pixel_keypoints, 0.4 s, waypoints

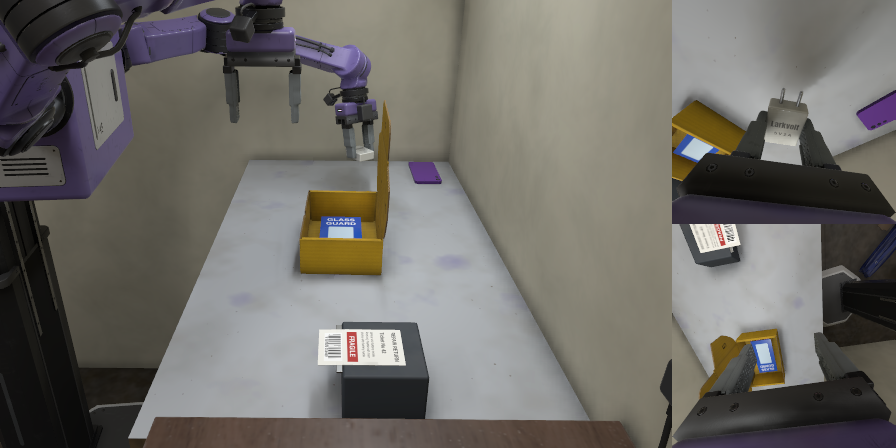R -108 -168 845, -1 90 43, -100 0 -3, 80. L 61 -182 1387, 11 96 27, 82 -24 52, 45. Base. Camera 548, 1 -90 -43

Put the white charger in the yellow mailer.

R425210501461334500396334500 L509320497522392487501395502 B500500500
